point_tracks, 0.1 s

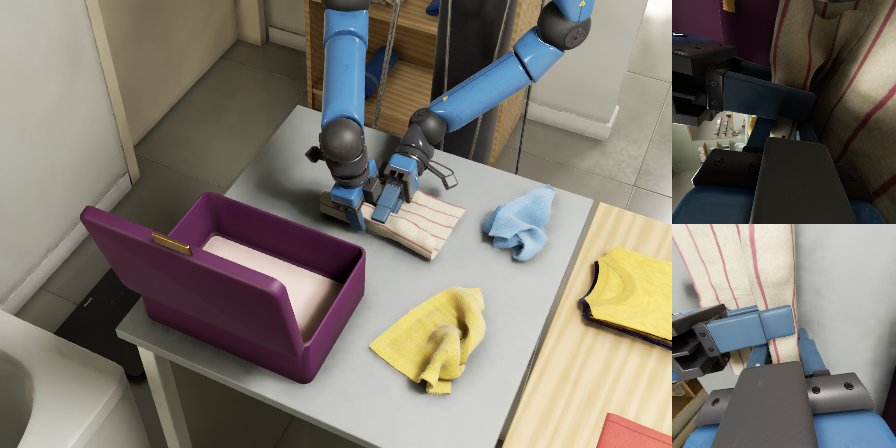R 52 -19 1636, 19 56 81, -45 78 -43, 40. L 86 -6 1620, -43 84 -34, 15 43 89, 33. Base. Camera 1225, 0 -67 -74
0: (351.4, 175.4, 1.539)
1: (369.0, 201.0, 1.649)
2: (355.4, 225.4, 1.623)
10: (405.6, 168.0, 1.661)
11: (381.8, 225.8, 1.644)
12: (379.0, 213.6, 1.597)
base: (0.000, 0.000, 0.000)

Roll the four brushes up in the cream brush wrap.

0: (351.7, 175.2, 1.540)
1: (368.9, 201.4, 1.649)
2: (356.0, 224.5, 1.625)
10: (405.5, 168.0, 1.661)
11: (381.7, 225.6, 1.643)
12: (379.0, 213.8, 1.597)
